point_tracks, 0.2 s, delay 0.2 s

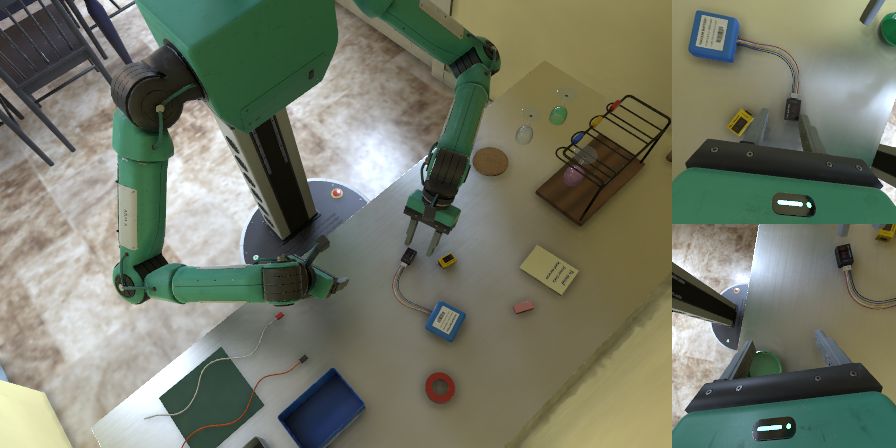R -23 109 1141, 37 -1 93, 84 43 -33, 88. L 194 49 1164, -19 80 58, -83 -44 34, 45. Camera 1107, -11 -47 -87
0: (301.9, 276.8, 1.030)
1: (305.4, 260.1, 1.159)
2: (345.0, 282.2, 1.123)
10: (434.4, 201.6, 1.095)
11: (406.4, 237.8, 1.175)
12: (431.3, 250.5, 1.153)

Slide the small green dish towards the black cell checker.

0: (276.4, 281.7, 1.036)
1: (282.4, 264.6, 1.165)
2: (321.2, 286.4, 1.130)
10: (434.3, 201.6, 1.095)
11: (406.3, 237.8, 1.175)
12: (431.2, 250.5, 1.153)
